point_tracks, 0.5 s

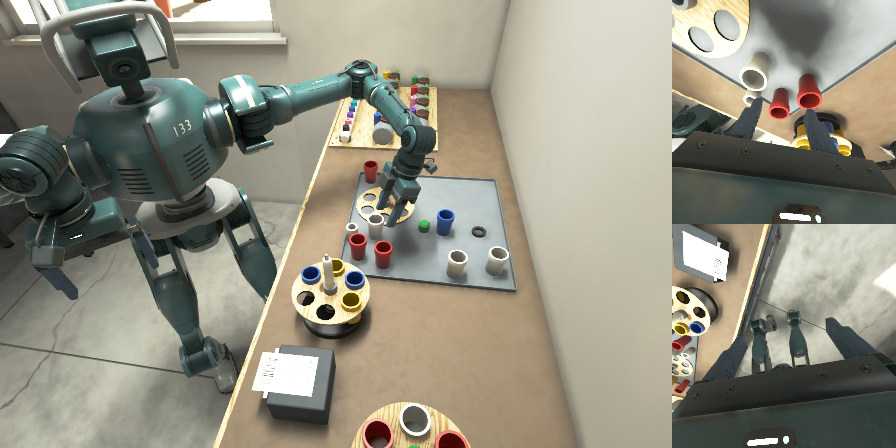R -349 79 593, 6 72 69, -88 36 -30, 110. L 126 -26 951, -26 76 59, 28 65 -71, 58. Base. Camera 777, -6 -72 -69
0: (70.1, 217.5, 0.511)
1: (154.5, 257.5, 0.613)
2: (66.5, 290.8, 0.574)
10: (402.6, 172.6, 0.880)
11: (391.2, 222.9, 0.924)
12: (379.4, 203.2, 0.979)
base: (0.000, 0.000, 0.000)

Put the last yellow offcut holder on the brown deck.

0: (70.2, 217.4, 0.511)
1: (154.6, 257.5, 0.613)
2: (66.6, 290.8, 0.574)
10: (404.2, 141.1, 0.976)
11: (393.0, 187.1, 1.027)
12: (387.1, 170.1, 1.084)
